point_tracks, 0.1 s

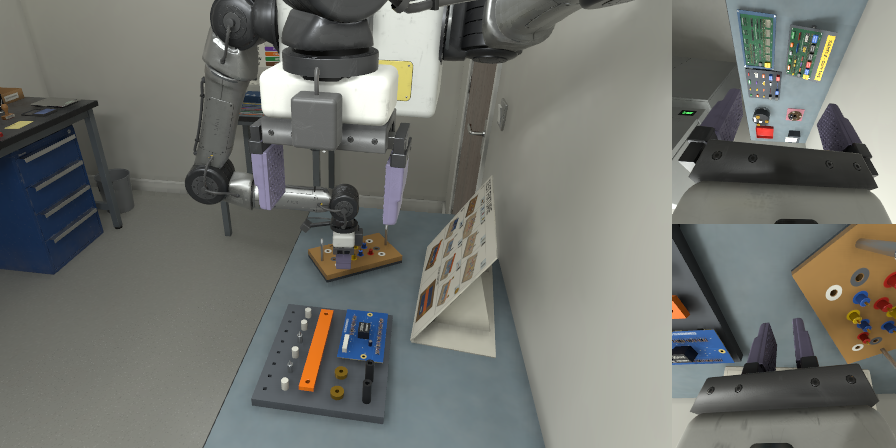R 20 97 1217, 0 87 50, 3 -50 87, 23. L -4 -25 391, 0 87 50, 97 12 -21, 94. Base. Camera 779, 0 -87 -50
0: (343.1, 220.2, 1.157)
1: (342.4, 264.6, 1.198)
2: (342.7, 255.2, 1.236)
10: (329.5, 43.1, 0.331)
11: (397.4, 201.3, 0.379)
12: (266.7, 186.6, 0.403)
base: (0.000, 0.000, 0.000)

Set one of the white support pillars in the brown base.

0: (331.7, 229.3, 1.118)
1: (331.4, 274.9, 1.159)
2: (332.0, 264.9, 1.196)
